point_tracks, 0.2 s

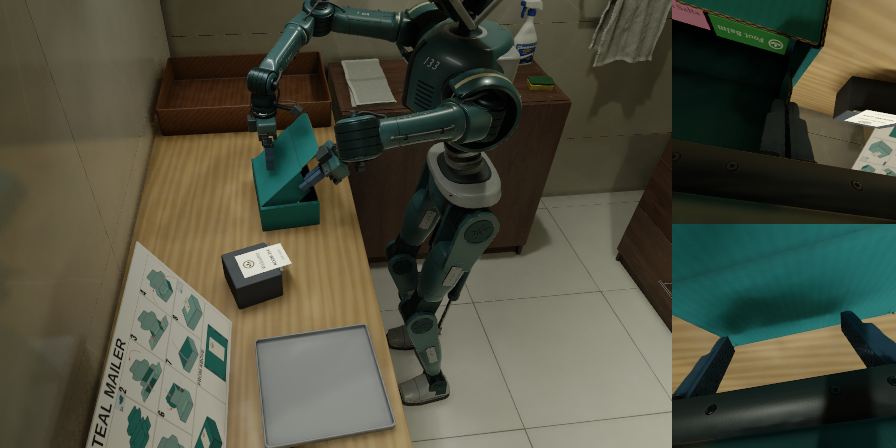R -185 -192 1489, -2 76 65, 20 64 -74, 110. L -82 -101 1418, -76 58 30, 23 66 -71, 2. Base. Camera 986, 1 -75 -66
0: (263.6, 112.7, 1.411)
1: (264.1, 139.2, 1.537)
2: (269.3, 165.6, 1.441)
10: (338.7, 155.1, 1.383)
11: (304.2, 186.6, 1.410)
12: (302.5, 181.3, 1.426)
base: (0.000, 0.000, 0.000)

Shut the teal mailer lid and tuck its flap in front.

0: (264.4, 122.7, 1.405)
1: (265.1, 148.5, 1.532)
2: (270.4, 175.7, 1.436)
10: (338.3, 155.4, 1.382)
11: (304.0, 187.0, 1.411)
12: (302.3, 181.5, 1.427)
